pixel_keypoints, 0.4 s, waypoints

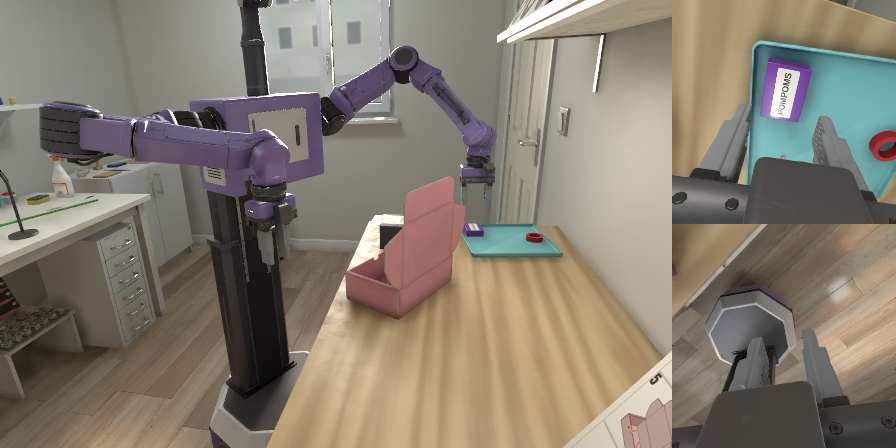R -125 64 860, 5 94 33, -68 27 -68, 32. L 430 -60 1278, 5 94 33, 99 0 -15, 57. Base. Camera 1305, -5 -94 -33

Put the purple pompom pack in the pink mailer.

R434461500 L639447516651502515622502516 B500500500
